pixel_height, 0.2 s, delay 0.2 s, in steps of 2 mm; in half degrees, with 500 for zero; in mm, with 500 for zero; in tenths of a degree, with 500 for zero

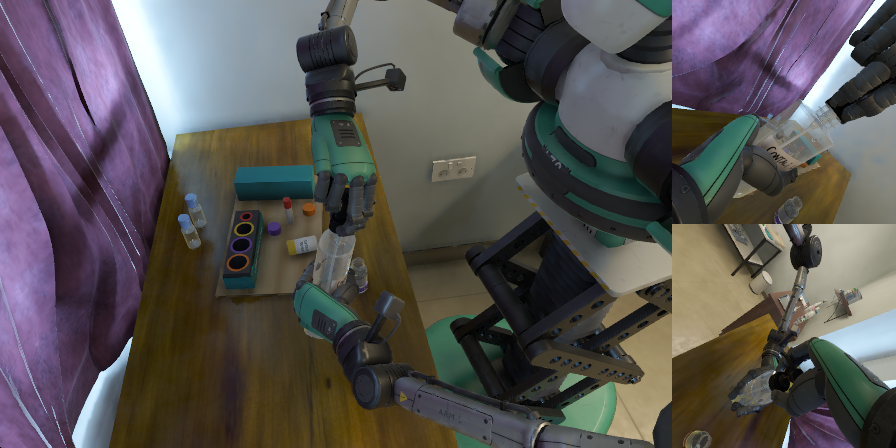R -18 447 442, -23 94 -24, 39 -13 -91, 23, tips 15 25 124, 24 63 125, 7 63 125, -10 43 56, -22 42 51. L -44 562 457, 13 28 95, 97 17 -18, 11, tips 16 -23 123, 29 -54 126, 6 -43 124, -12 -48 122, -27 -63 109. Base. Camera 1508, -4 72 70, 100 6 0

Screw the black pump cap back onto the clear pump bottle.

R340219531486555486485t503526491i498486495m499488495r500500500l500500500 L324264474505479506489t502474493i490519492m499504498r501504498l500500500 B500500500
